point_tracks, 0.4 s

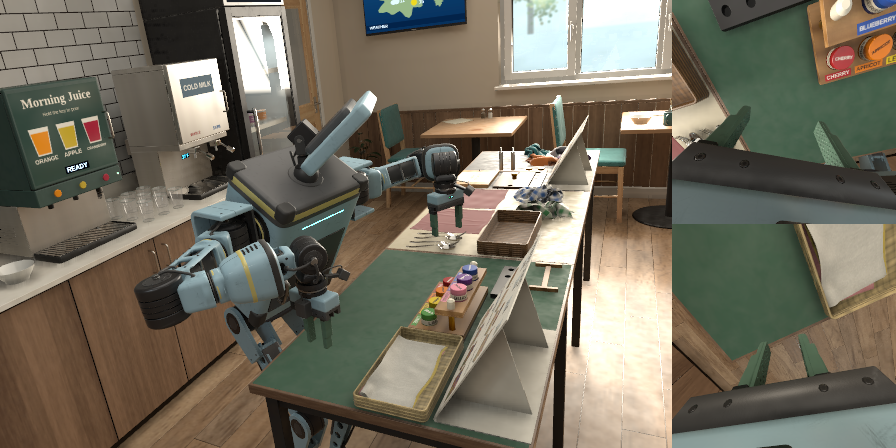R -38 261 1201, 11 94 33, 74 14 -65, 41. L 350 12 1665, 11 94 33, -84 27 -48, 90. Base. Camera 769, -12 -94 -33
0: (312.0, 290.7, 1.162)
1: (309.0, 334.2, 1.221)
2: (328.3, 341.8, 1.181)
10: (444.4, 190.4, 1.626)
11: (433.1, 231.8, 1.639)
12: (458.7, 222.3, 1.691)
base: (0.000, 0.000, 0.000)

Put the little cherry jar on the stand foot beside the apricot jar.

10: (444.9, 190.1, 1.626)
11: (433.2, 231.3, 1.640)
12: (458.9, 221.9, 1.692)
